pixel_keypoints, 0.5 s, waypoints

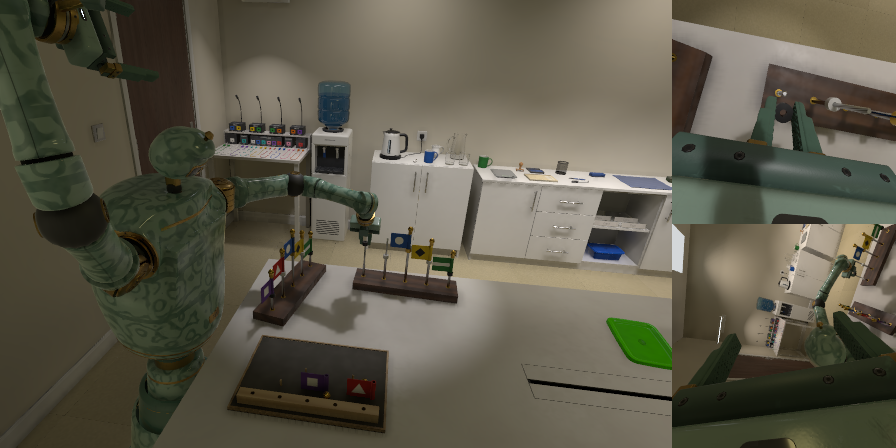R -334 -305 685, 43 -15 89, 36 93 -2, 110. L 115 67 1595, 5 68 73, 98 11 -17, 20. Base. Camera 901, 3 -92 -40

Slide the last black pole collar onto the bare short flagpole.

R229197500 L529492514531524515526522513 B500500500
